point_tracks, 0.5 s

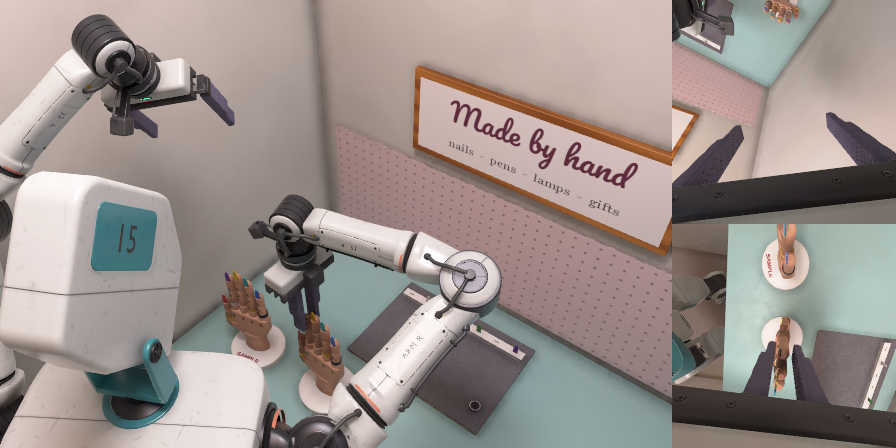R -56 180 1151, 6 73 68, 66 -54 52, 26. L -247 -171 1017, 19 22 96, -98 12 17, 128. Base. Camera 1930, -6 -73 -68
0: (299.8, 274.7, 1.069)
1: (297.6, 324.3, 1.139)
2: (314.0, 309.5, 1.163)
10: (154.9, 91.6, 0.902)
11: (148.5, 128.5, 1.030)
12: (230.4, 115.3, 1.004)
base: (0.000, 0.000, 0.000)

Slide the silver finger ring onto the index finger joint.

0: (304.5, 245.2, 1.021)
1: (300.6, 300.1, 1.089)
2: (320.2, 282.9, 1.116)
10: (154.7, 91.5, 0.903)
11: (148.4, 128.4, 1.030)
12: (230.2, 115.2, 1.005)
